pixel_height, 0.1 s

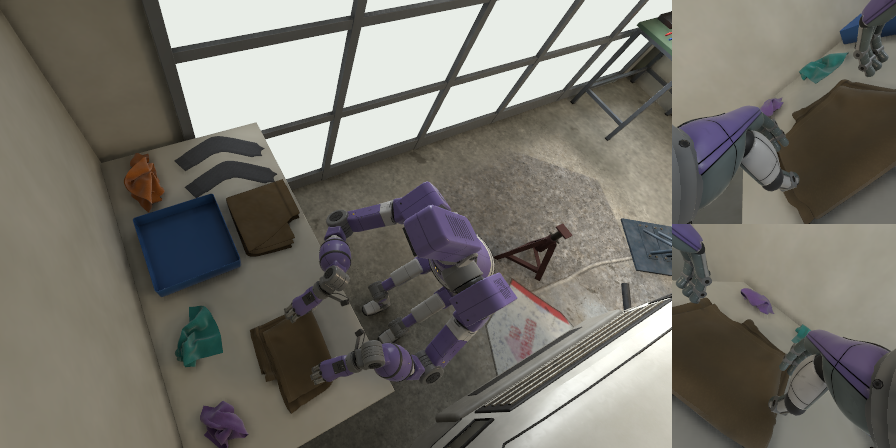R 71 1376 348, -15 99 -9, -83 -17 -52, 44, tips 15 17 124, 21 76 126, 4 76 126, -13 76 122. L 162 1377 161, -16 99 -5, 94 16 31, 43, tips 15 -18 124, 21 -76 126, 4 -76 125, -13 -76 122. Base. Camera 1469, 13 87 47, 99 -15 0

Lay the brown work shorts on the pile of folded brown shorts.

R306311075501504498501t500500500m500499500r500500500 L328365074501499498501t500500500i500501500m500501500r500501500
